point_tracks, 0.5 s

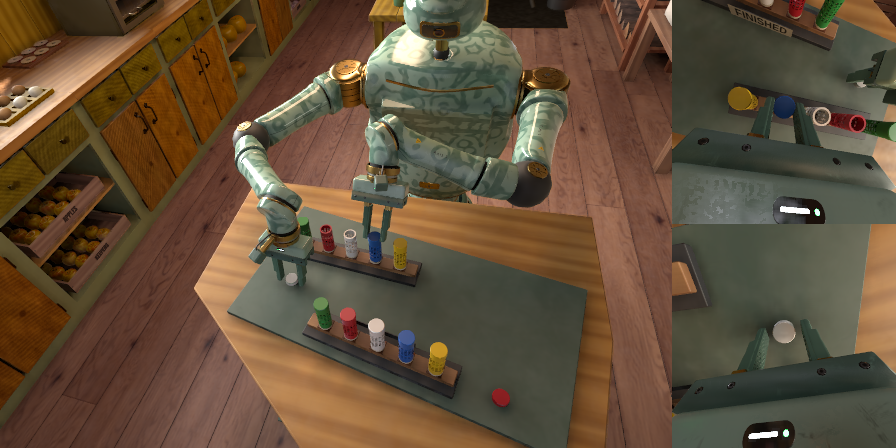R -104 124 959, 4 78 62, -93 -20 32, 46. L 85 22 897, -9 94 32, -93 -19 32, 28. Base. Camera 808, -11 -67 -74
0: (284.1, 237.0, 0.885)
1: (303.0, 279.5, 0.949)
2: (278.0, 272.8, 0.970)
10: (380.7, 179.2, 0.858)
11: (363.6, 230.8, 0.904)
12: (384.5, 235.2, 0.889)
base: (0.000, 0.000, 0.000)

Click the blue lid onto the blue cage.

0: (284.1, 237.0, 0.885)
1: (303.0, 279.6, 0.949)
2: (278.0, 272.9, 0.970)
10: (380.7, 184.4, 0.868)
11: (365.5, 235.5, 0.913)
12: (382.8, 239.1, 0.900)
